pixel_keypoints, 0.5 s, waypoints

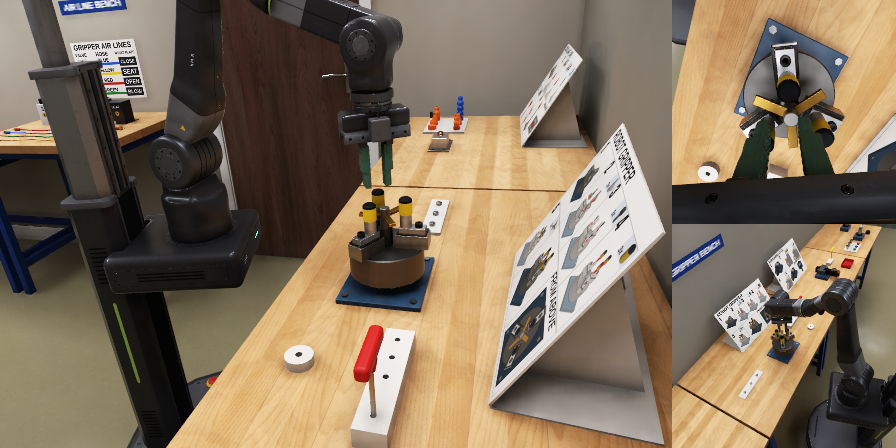R 71 -77 870, 9 91 41, 98 -16 15, 24. Base. Camera 495, -8 -91 -41

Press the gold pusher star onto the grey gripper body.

R503287514485397510531386516 B500500500
